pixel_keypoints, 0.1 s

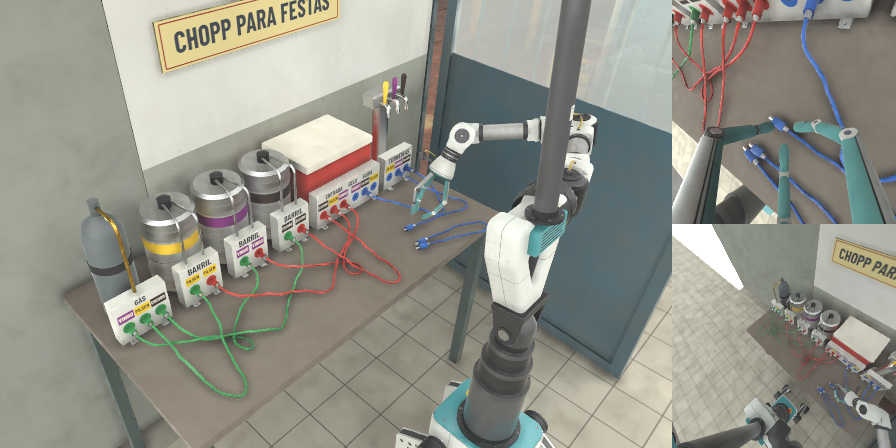R 275 -41 1891, -45 84 31, 73 14 67, 34, tips 0 -23 199, 20 12 199, -20 12 200. Base. Camera 1973, 1 -79 -61

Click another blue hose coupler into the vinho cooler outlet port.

R598440500574484498586487502t500501500i499500501m501500500 B500500500
